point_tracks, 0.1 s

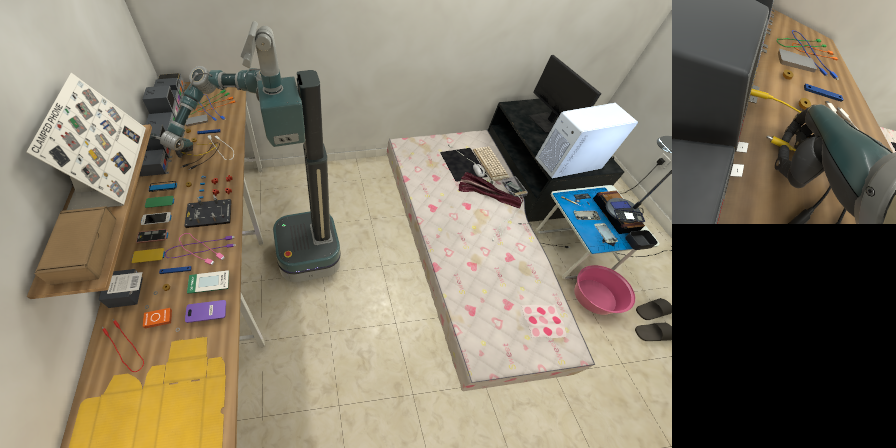R -807 -366 1913, -21 56 80, 18 -78 59, 0, tips 17 37 105, 19 55 107, 7 44 64, -10 41 57, -22 41 52. Base. Camera 1305, -1 -60 -80
0: (178.8, 136.5, 1.816)
1: (181.1, 154.8, 1.907)
2: (182.7, 152.3, 1.919)
3: (0.017, 0.037, 0.105)
4: (0.019, 0.055, 0.107)
5: (0.007, 0.044, 0.064)
6: (-0.010, 0.041, 0.057)
7: (-0.022, 0.041, 0.052)
base: (0.000, 0.000, 0.000)

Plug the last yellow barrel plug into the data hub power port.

0: (179.9, 132.3, 1.795)
1: (182.1, 151.1, 1.885)
2: (183.7, 148.6, 1.897)
3: (0.021, 0.057, 0.093)
4: (0.023, 0.037, 0.094)
5: (0.007, 0.045, 0.062)
6: (-0.010, 0.042, 0.055)
7: (-0.022, 0.042, 0.050)
